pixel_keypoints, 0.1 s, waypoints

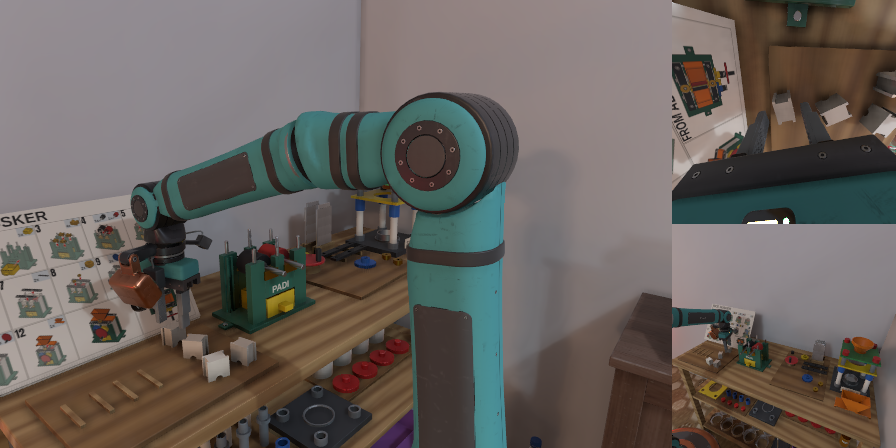R -313 180 887, 0 97 26, 92 10 -39, 46. Base. Camera 464, 0 -97 -26

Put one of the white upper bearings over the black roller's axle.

R331557502324641502350651502 B499500500
